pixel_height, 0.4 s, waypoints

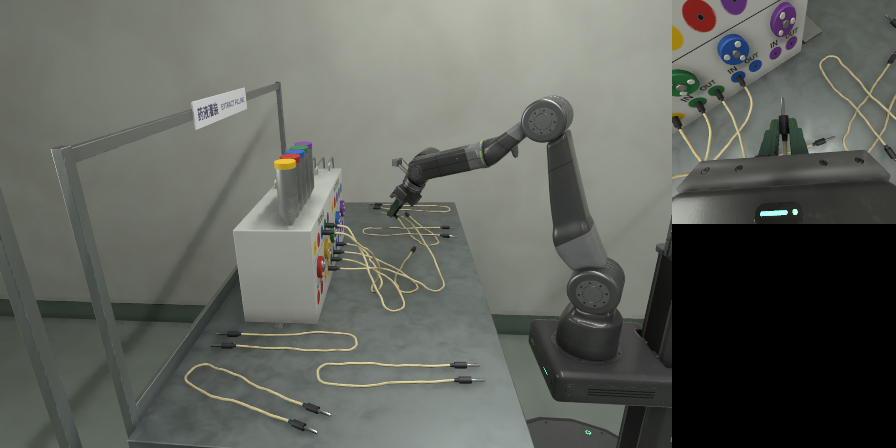R 164 516 1446, -44 82 37, 63 -1 78, 13. Base. Camera 686, -2 36 93, 100 5 0

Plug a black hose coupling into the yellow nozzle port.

R368205208499441500487 B500500500
